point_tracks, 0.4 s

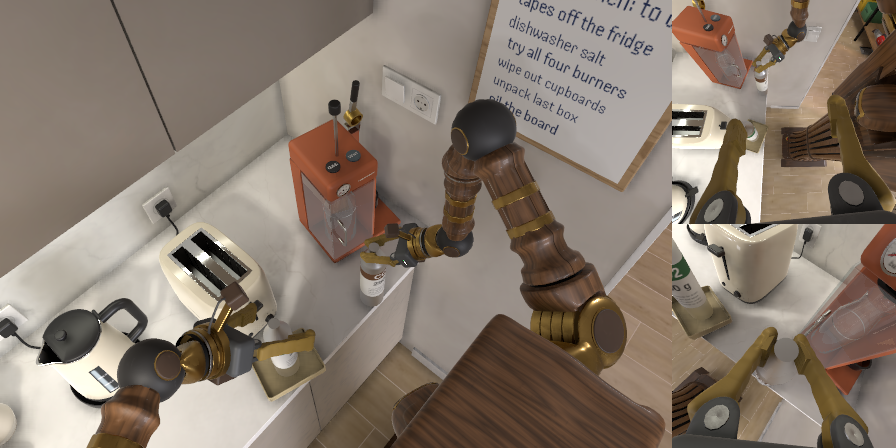R 76 59 1149, -76 14 64, 30 -79 53, 18. L -86 150 750, 58 -8 81, 80 24 -55, 100. Camera 2101, -4 -57 -82
0: (415.2, 243.3, 1.073)
1: (366.8, 256.5, 1.139)
2: (371.4, 242.5, 1.160)
10: (212.0, 348.5, 0.653)
11: (307.5, 340.9, 0.717)
12: (247.0, 312.2, 0.784)

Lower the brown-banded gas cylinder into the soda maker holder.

0: (416.5, 239.1, 1.060)
1: (368.9, 248.4, 1.133)
2: (371.6, 240.9, 1.143)
10: (212.2, 348.4, 0.654)
11: (307.5, 340.7, 0.717)
12: (247.0, 312.1, 0.784)
